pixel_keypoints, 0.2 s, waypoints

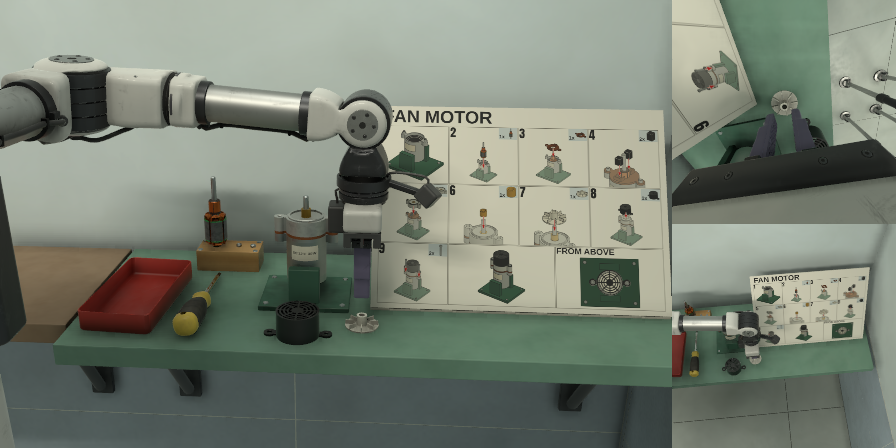R 35 80 980, 0 94 34, -6 34 -94, 22. Camera 472, 0 -94 -34

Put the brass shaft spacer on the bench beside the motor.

R525401484524524485523541484
